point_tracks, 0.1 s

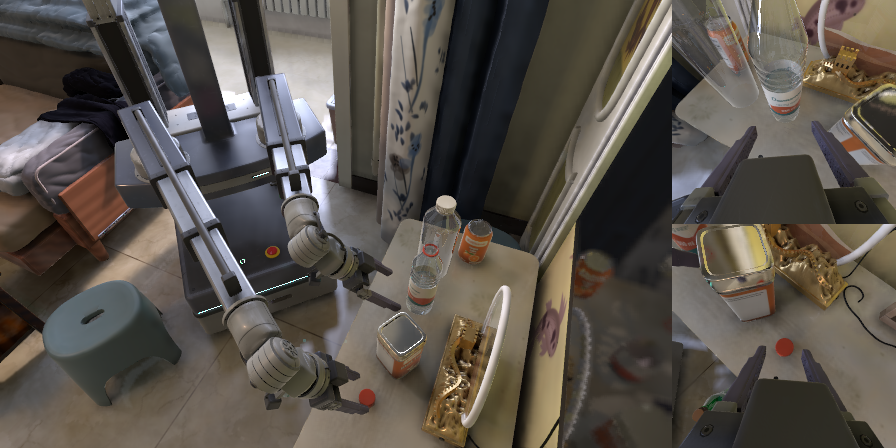R 41 318 734, 55 47 69, 22 72 -66, 52. L 120 141 851, 71 42 56, 10 73 -67, 80. Camera 809, -4 -67 -74
0: (319.6, 379.0, 0.651)
1: (351.9, 372.6, 0.758)
2: (361.5, 410.9, 0.710)
10: (352.0, 268.0, 0.783)
11: (394.2, 307.6, 0.817)
12: (385.4, 268.9, 0.885)

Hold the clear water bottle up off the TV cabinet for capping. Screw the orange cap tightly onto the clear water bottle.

0: (326.4, 378.7, 0.656)
1: (353.9, 374.0, 0.764)
2: (363.6, 412.1, 0.717)
10: (357.6, 267.9, 0.783)
11: (399.6, 307.4, 0.817)
12: (390.4, 268.7, 0.884)
